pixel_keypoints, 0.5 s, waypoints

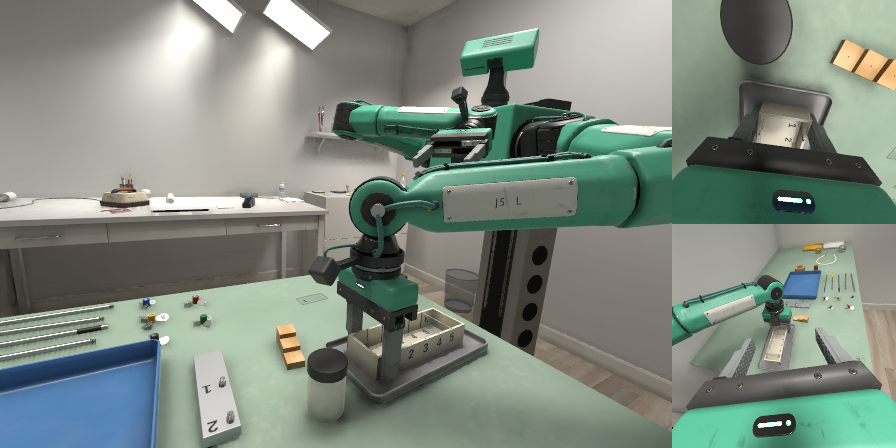R 204 -120 582, -62 52 -59, -75 -16 65, 90. L 48 181 419, -4 98 19, -54 -18 82, 64. Camera 1091, 5 -98 -19

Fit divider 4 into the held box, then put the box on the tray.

R627373499 L538571499512668512558725484
